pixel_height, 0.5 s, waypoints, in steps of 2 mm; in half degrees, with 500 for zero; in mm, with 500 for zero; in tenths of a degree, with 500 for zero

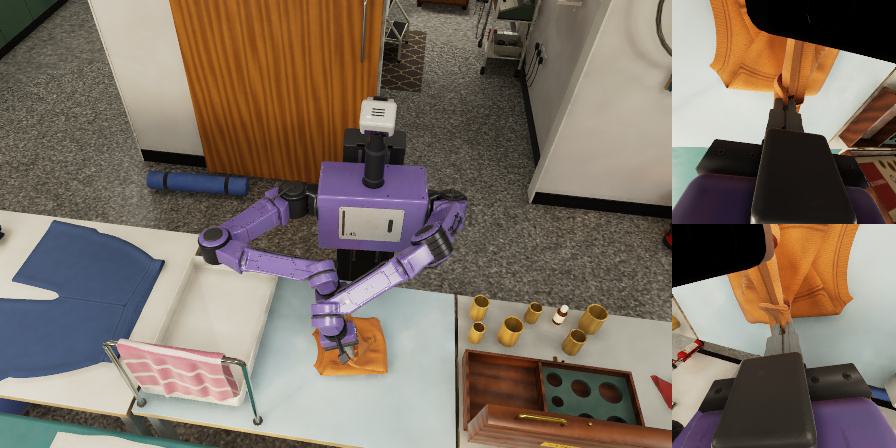R 35 1310 848, 29 96 3, -95 29 -8, 5. L 50 1310 718, 29 96 3, 95 -29 8, 6. Base. Camera 2215, 1 73 68, 100 -1 0

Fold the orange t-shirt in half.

R332322426501500495499 L338361426500500494499 B500500500
